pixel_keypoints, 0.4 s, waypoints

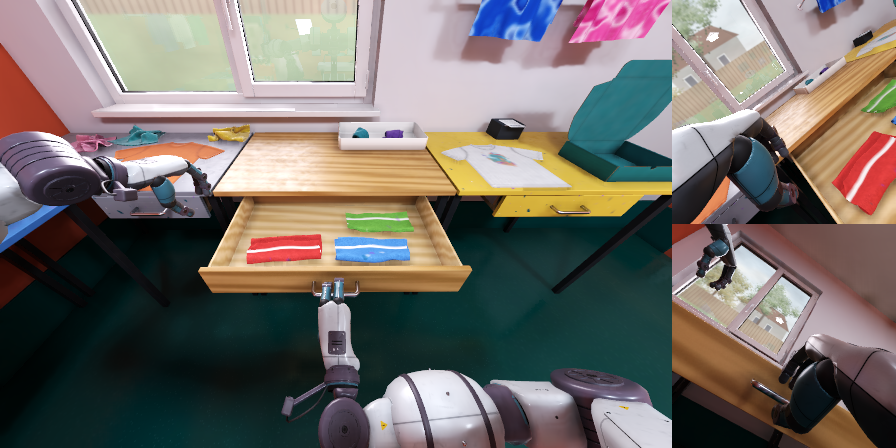R -9 190 570, 0 -17 99, 1 -99 -17, 36, tips 22 30 153, 30 86 154, 6 86 154. L -364 -62 579, 7 51 86, -25 84 -48, 46, tips 21 -24 153, 30 -92 155, 6 -91 154. Base. Head 0 42. Camera 1220, 0 -74 -67

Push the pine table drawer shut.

R495643559495620547495586546t500501500 L325412500t500500500i500499500m500499500 B500500500
